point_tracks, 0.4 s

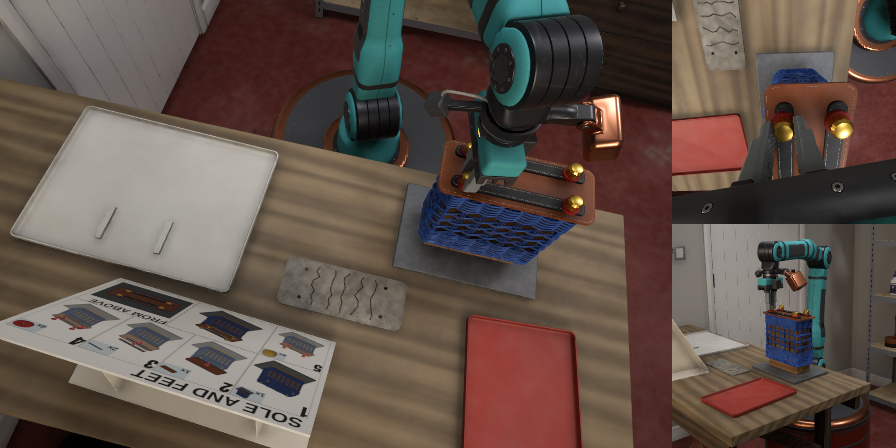R 197 -70 649, -4 40 91, 3 -91 40, 21. Base. Camera 826, 5 -40 -91
0: (501.8, 125.4, 0.539)
1: (471.2, 187.4, 0.640)
2: (468.7, 163.2, 0.657)
base: (0.000, 0.000, 0.000)

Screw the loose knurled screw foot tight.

0: (501.3, 125.0, 0.539)
1: (464.0, 177.5, 0.647)
2: (475.0, 172.0, 0.651)
